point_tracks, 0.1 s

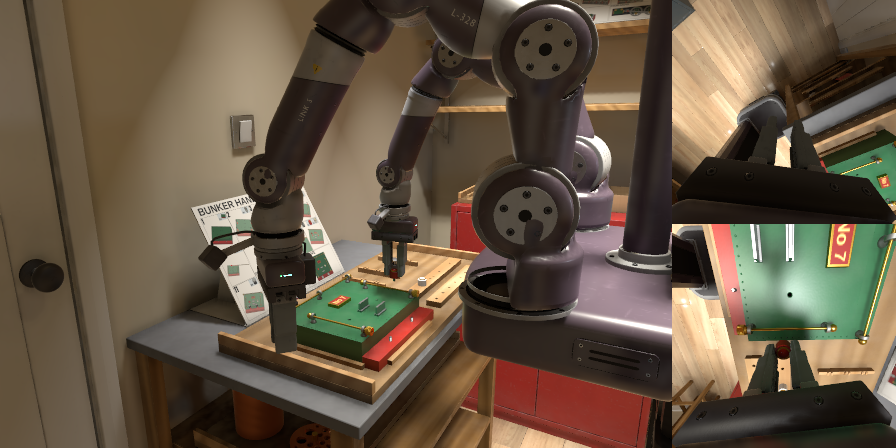R 134 104 1119, 3 97 25, -92 -7 39, 20. L -72 157 676, 3 97 24, -29 -22 93, 22. Base. Camera 494, -3 -97 -24
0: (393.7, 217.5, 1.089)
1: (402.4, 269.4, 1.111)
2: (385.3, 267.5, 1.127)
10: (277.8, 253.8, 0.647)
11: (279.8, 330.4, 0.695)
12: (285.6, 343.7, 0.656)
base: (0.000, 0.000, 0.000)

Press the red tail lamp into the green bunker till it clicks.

0: (381.1, 220.0, 1.046)
1: (385.6, 273.5, 1.072)
2: (376.6, 272.7, 1.078)
10: (277.9, 253.7, 0.647)
11: (279.9, 330.3, 0.695)
12: (285.7, 343.6, 0.656)
